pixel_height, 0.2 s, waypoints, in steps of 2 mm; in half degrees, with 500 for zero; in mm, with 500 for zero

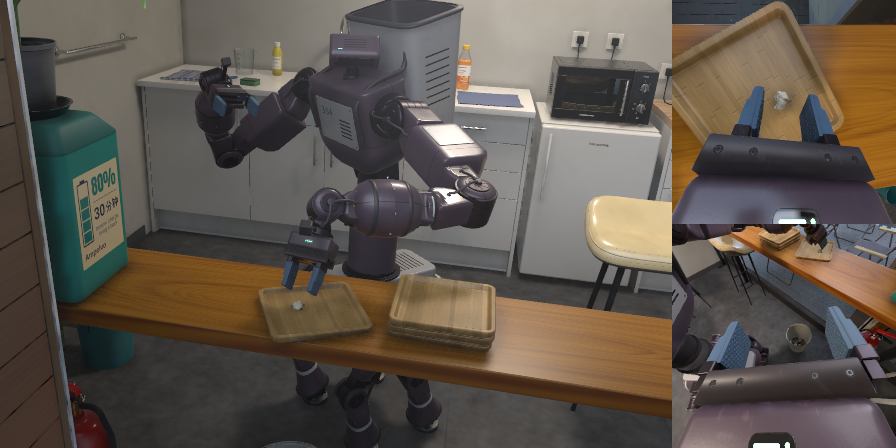R -260 408 1832, 54 29 -79, -80 -12 -59, 94. L -50 619 1180, -26 77 -59, -91 1 41, 46. Camera 1574, 1 38 93, 100 -4 0

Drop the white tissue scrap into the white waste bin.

R238108583 L296295469500500500500
